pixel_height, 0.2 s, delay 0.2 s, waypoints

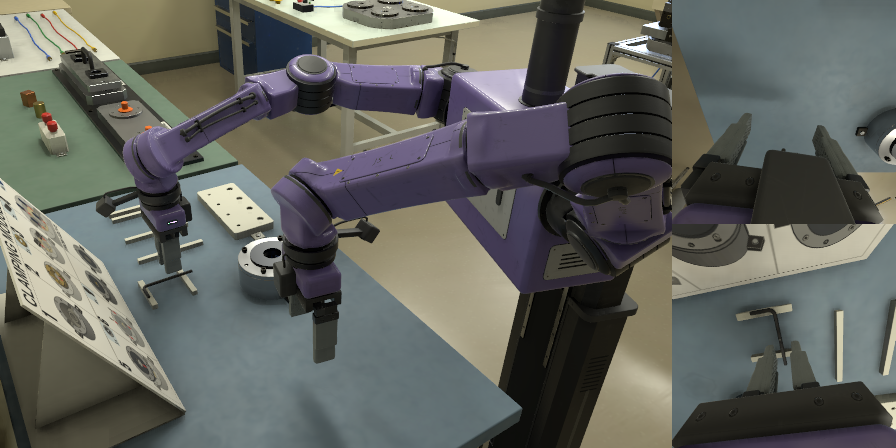R -284 634 875, 0 100 0, -55 0 83, 22. L -22 562 623, 0 100 0, -38 0 93, 88. Base. Camera 680, 1 53 85, 100 -2 0

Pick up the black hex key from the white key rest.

R171269028500500500500 L310328118500500501500
